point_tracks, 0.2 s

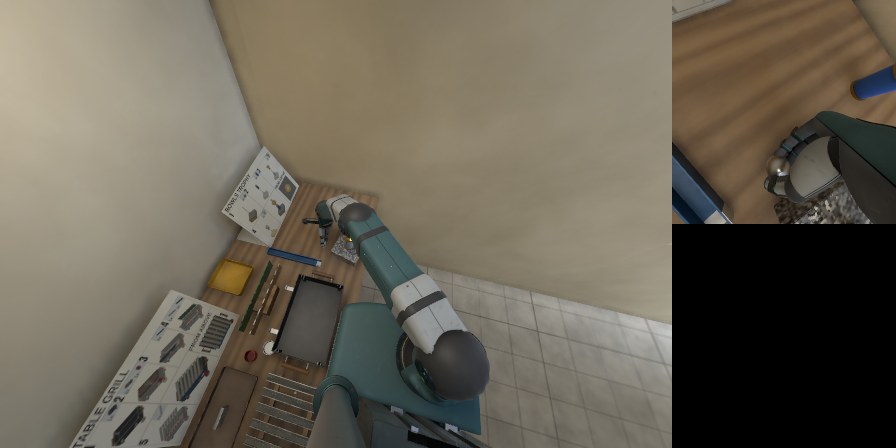R -64 91 1102, -5 93 36, 8 -36 93, 23, tips 15 27 124, 21 66 125, 4 65 125. Camera 1026, 0 -52 -85
0: (322.9, 218.6, 1.058)
1: (321.4, 243.4, 1.082)
2: (322.6, 239.6, 1.122)
3: (0.015, 0.027, 0.124)
4: (0.021, 0.066, 0.125)
5: (0.004, 0.065, 0.125)

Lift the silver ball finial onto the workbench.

0: (323.0, 219.3, 1.064)
1: (321.7, 243.3, 1.095)
2: (322.5, 240.8, 1.121)
3: (0.016, 0.047, 0.118)
4: (0.020, 0.053, 0.121)
5: (0.005, 0.058, 0.122)
